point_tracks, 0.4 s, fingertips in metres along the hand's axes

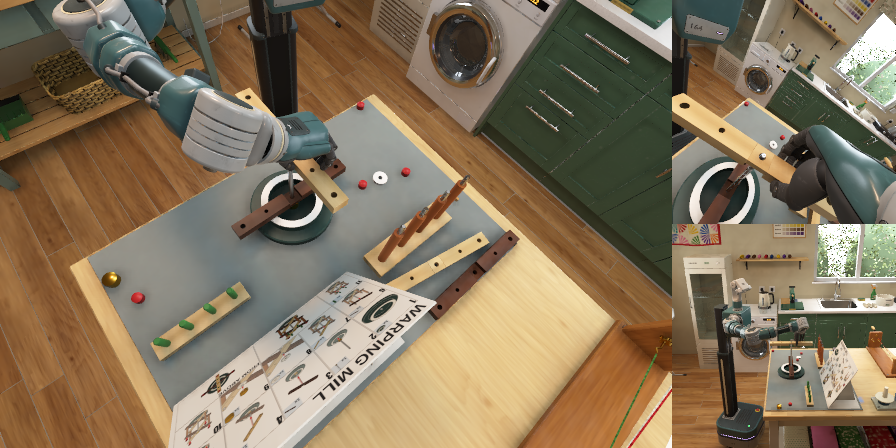R -61 -115 567, -4 30 95, 77 -60 23, 27, tips 15 26 124, 22 67 125, 4 68 125, -13 68 121, -28 63 109. Base. Camera 726, 9 -41 -91
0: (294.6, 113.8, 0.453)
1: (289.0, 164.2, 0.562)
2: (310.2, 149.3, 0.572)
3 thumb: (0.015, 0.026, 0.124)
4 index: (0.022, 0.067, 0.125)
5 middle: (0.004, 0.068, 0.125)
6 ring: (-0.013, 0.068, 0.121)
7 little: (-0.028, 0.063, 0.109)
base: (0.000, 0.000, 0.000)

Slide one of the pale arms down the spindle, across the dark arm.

0: (295.3, 132.9, 0.488)
1: (293.1, 174.1, 0.599)
2: (306.8, 164.1, 0.606)
3 thumb: (0.016, 0.049, 0.117)
4 index: (0.021, 0.054, 0.122)
5 middle: (0.004, 0.062, 0.123)
6 ring: (-0.013, 0.065, 0.120)
7 little: (-0.027, 0.063, 0.109)
